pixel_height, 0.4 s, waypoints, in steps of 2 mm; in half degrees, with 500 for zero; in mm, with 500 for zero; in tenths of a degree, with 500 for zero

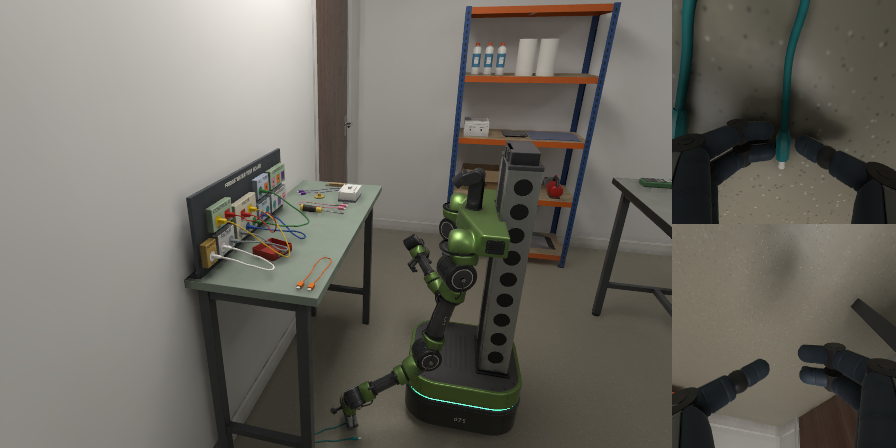R 465 1162 2190, -2 95 30, -96 7 -29, 26, tips 0 -22 130, 12 21 131, -12 21 131. L 52 1544 1463, 2 100 5, -37 -4 93, 18, tips 0 19 129, 12 -18 130, -12 -14 131. Base. Camera 1544, 0 37 93, 100 0 0

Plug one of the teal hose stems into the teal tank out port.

R418269191t500500500i500500500m500501500 L348423000500500499482t500494500i500507500m500504500 B500500500
